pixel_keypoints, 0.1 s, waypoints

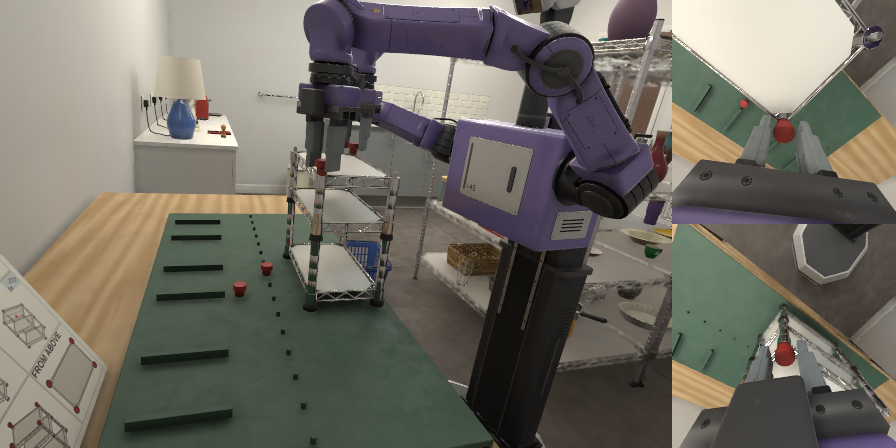R 41 -185 933, -9 94 32, 89 22 -40, 34. L -22 -105 677, -9 94 32, 74 28 -62, 34. Base. Camera 407, 10 -94 -32

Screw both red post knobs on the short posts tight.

R522298499513379492520381507 L492294500490407516481404485 B500500500
